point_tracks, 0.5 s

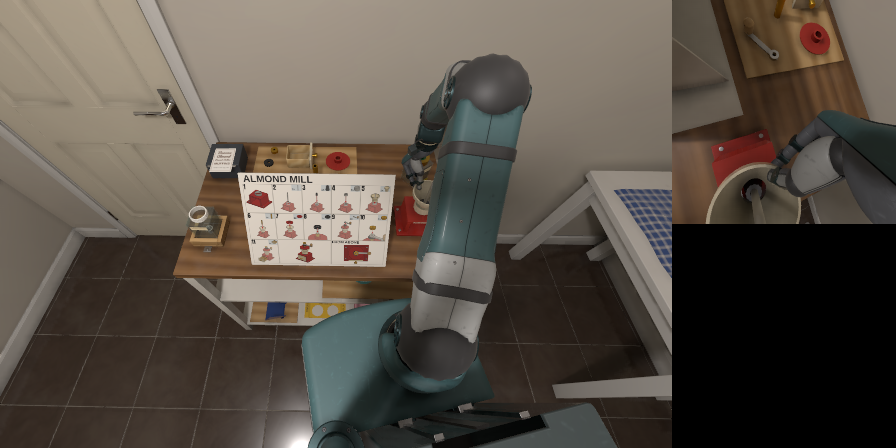R 252 -119 899, 30 86 41, -40 -27 88, 0, tips 17 40 124, 19 53 126, 6 44 69. Base. Head -12 58. Camera 1703, 0 -52 -85
0: (408.9, 146.8, 0.850)
1: (418.7, 184.9, 0.890)
2: (414.5, 183.9, 0.908)
3: (0.017, 0.040, 0.124)
4: (0.019, 0.053, 0.126)
5: (0.006, 0.044, 0.069)
base: (0.000, 0.000, 0.000)
head: (-0.202, 1.019)

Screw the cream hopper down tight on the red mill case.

0: (442.6, 144.2, 0.857)
1: (429.9, 183.8, 0.893)
2: (429.6, 182.5, 0.912)
3: (0.017, 0.054, 0.118)
4: (0.020, 0.036, 0.118)
5: (0.006, 0.044, 0.063)
head: (-0.200, 1.020)
